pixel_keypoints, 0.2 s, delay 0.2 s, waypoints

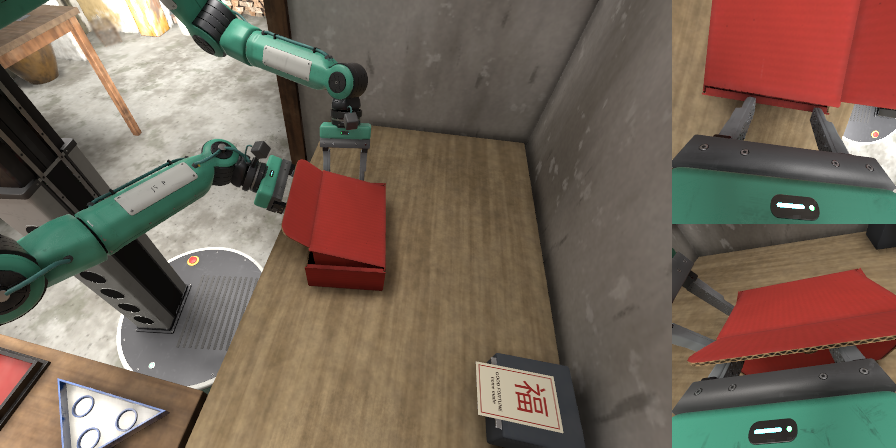R -43 -54 720, 91 32 28, -9 78 -62, 90. L 21 -113 795, -1 89 45, -100 -5 8, 70. Base. Camera 633, -3 -63 -78

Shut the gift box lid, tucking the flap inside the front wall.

R437401430491417459485475455 L509357509491432510524434511 B500500500
